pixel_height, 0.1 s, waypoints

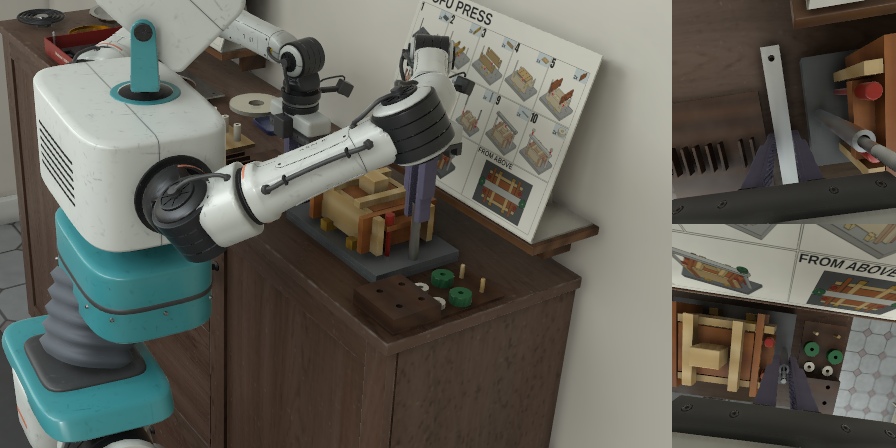R 167 804 1589, 0 100 0, 56 0 -83, 15. L -27 894 1814, 0 100 0, 56 0 -83, 28. Base. Camera 913, 2 46 89, 100 -5 0

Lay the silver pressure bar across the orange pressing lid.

R416210109501500500512 L296193019500500500473 B500500500
